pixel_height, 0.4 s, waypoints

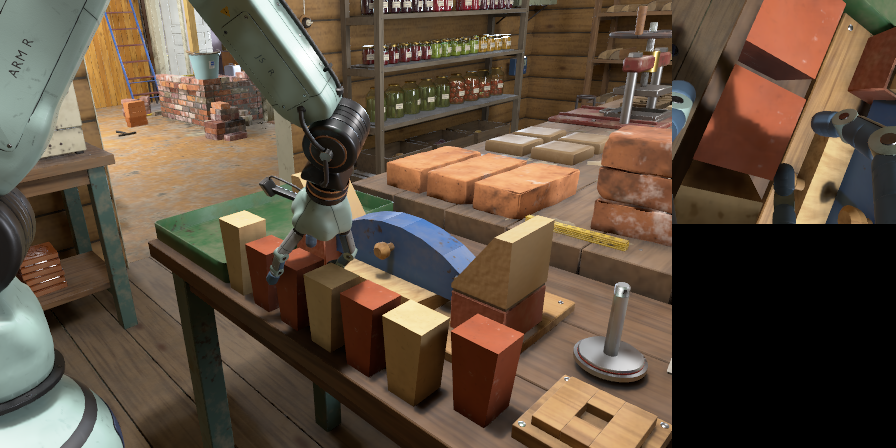R -52 361 762, -19 88 43, 78 -13 61, 80, tips 0 -79 146, 28 16 146, -28 16 146. Base. Camera 454, -2 37 93, 100 4 0

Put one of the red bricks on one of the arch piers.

R312269067501499500499t500500500i500500500m500500500 B500500500
